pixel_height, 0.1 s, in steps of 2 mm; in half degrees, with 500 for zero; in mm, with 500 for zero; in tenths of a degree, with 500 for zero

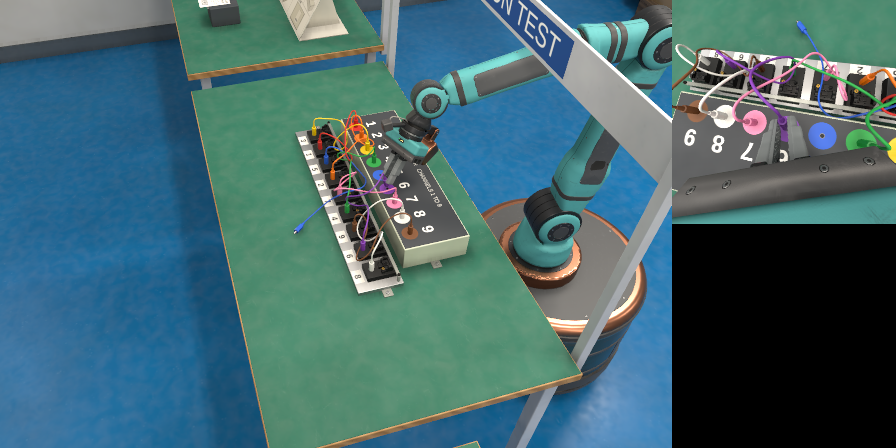R 133 1053 1175, -42 85 -33, -62 0 78, 12. Base. Camera 1962, 0 72 69, 100 0 0

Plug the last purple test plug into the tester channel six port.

R387179451500500500488 B500500500
